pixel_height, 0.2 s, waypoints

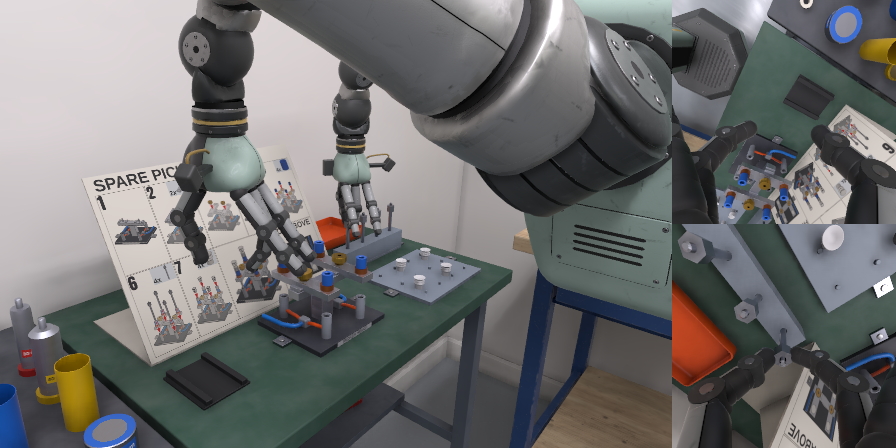R 32 351 1031, 0 100 0, 33 0 -94, 11, tips 0 -16 144, 23 101 131, 0 12 146, -23 100 131. L -127 240 567, -1 100 0, -96 -1 26, 50, tips 0 35 145, 23 -99 133, 0 -33 147, -23 -96 135. Base. Camera 463, 1 33 94, 100 -2 0

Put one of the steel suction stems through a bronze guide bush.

R348215120500500500489t500510496i500494505m500486494r500494505 L226254223500500500501t500500500i500495495m500499500r500496496 B500500500
